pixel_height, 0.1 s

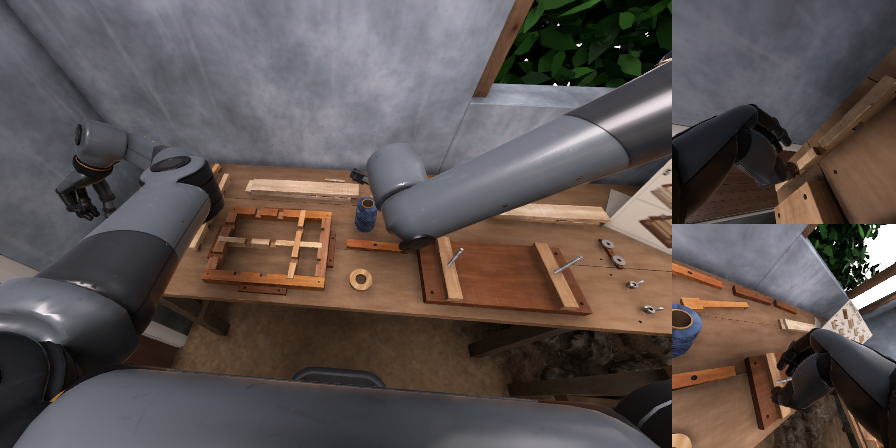R 179 421 288, 12 98 -16, 80 -1 59, 26, tips 17 26 123, 25 68 124, 6 68 125, -13 40 67. L -620 501 398, -4 92 -40, 100 3 -3, 25, tips 17 -26 123, 25 -68 125, 6 -68 125, -13 -40 67. Base. Head 4 54. Camera 582, 0 81 59, 100 0 0

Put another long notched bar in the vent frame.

R421230162t500500500i500500500m500500500r500500500 L103215069500501498501t500500500i500500500m500500500r500500499 B500500500 E500500
